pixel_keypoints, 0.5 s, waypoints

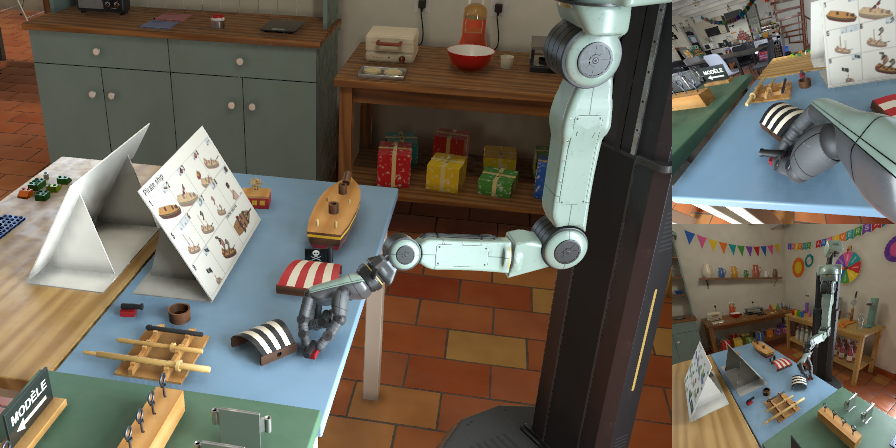R -45 241 1596, -28 92 -28, -92 -17 35, 1, tips 21 41 148, 22 71 150, 8 52 78, -13 49 70. Base. Camera 963, 1 -89 -45

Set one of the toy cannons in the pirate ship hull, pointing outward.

R494551498479633499473630499t500511497i501490497m500501498r500503497 B500500500
